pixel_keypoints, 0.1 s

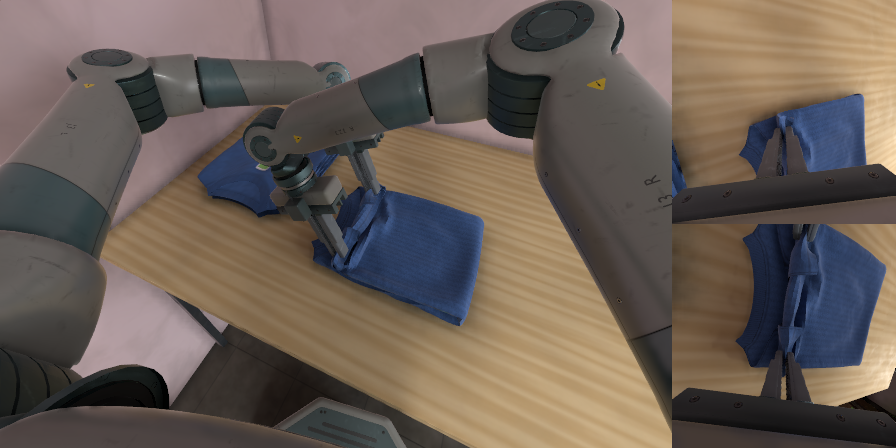R 5 52 585, 39 72 58, 82 1 -57, 7. L 88 -88 701, 40 71 58, 81 1 -58, 8. Base. Head 15 50. Camera 527, 0 -64 -77

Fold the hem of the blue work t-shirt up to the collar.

R475471501497536498505537504 L516382501538445504531446498 B500500500
